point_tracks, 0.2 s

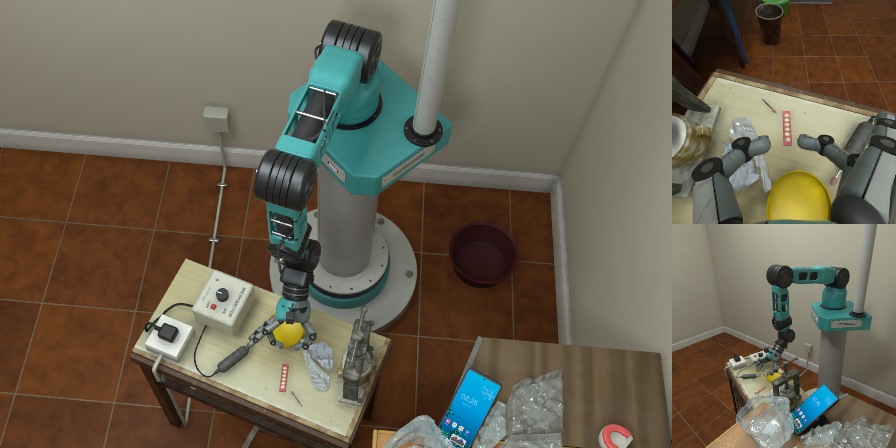R -107 282 1831, -12 97 23, -99 -12 -4, 24, tips 0 -20 108, 19 86 108, 0 19 109, -19 86 108. Camera 2391, 2 -51 -86
0: (293.7, 297.8, 1.804)
1: (297.5, 349.2, 1.832)
2: (278.0, 347.0, 1.830)
3: (0.000, -0.020, 0.108)
4: (0.019, 0.086, 0.108)
5: (0.000, 0.019, 0.109)
6: (-0.019, 0.086, 0.108)

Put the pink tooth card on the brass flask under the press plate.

0: (293.5, 299.0, 1.807)
1: (297.3, 350.2, 1.836)
2: (277.7, 348.0, 1.834)
